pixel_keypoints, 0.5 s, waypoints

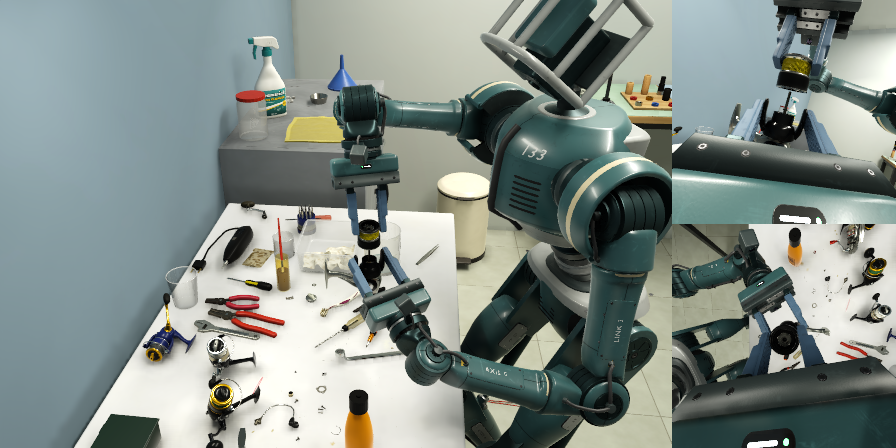R 57 4 1071, 9 98 20, -99 11 -10, 37. L 61 66 1107, -43 -77 48, 90 -30 32, 56. Base. Camera 1609, -2 -87 -49

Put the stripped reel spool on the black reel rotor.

R528416483546513501519518502 L564637500549544499516561501 B500500500
